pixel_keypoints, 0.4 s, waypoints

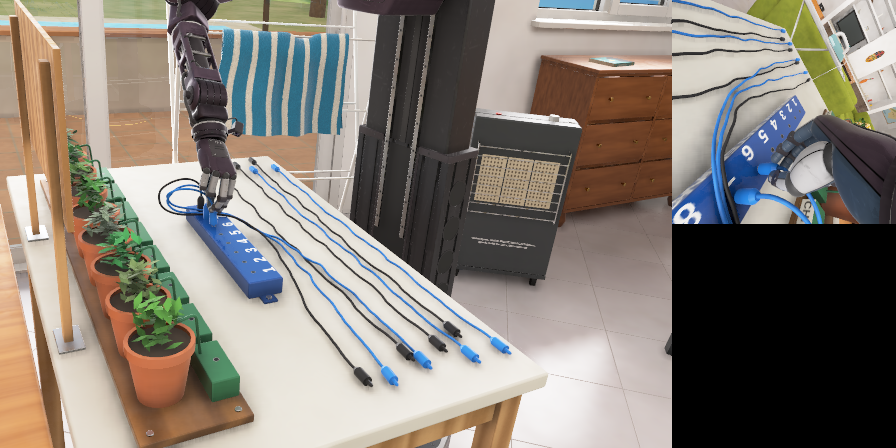R -224 -35 1188, -29 92 25, 59 38 -72, 7, tips 13 29 104, 20 48 106, 5 49 106, -8 34 56, -18 33 50. Base. Camera 536, 9 -91 -40

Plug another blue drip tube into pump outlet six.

R395381502377471500381477504t501506498i499496499m500497498r500500498l500500498 B500500500
